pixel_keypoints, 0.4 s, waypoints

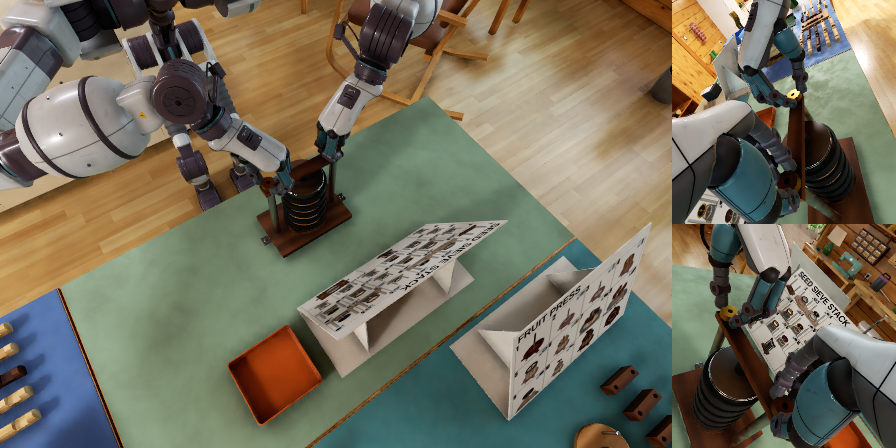R -142 -90 811, -4 46 89, 94 33 -12, 17, tips 20 37 153, 35 72 154, 9 76 154. L -1 -171 858, -6 46 88, 54 -73 42, 18, tips 23 -36 153, 34 -77 156, 8 -71 154. Base. Camera 937, 5 -46 -89

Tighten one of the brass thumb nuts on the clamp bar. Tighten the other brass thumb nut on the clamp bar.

R422365463420418468439429467t500499500i500501500m500500500 L503308467505360473494380470t500501500i500499500m501500500 B500500500
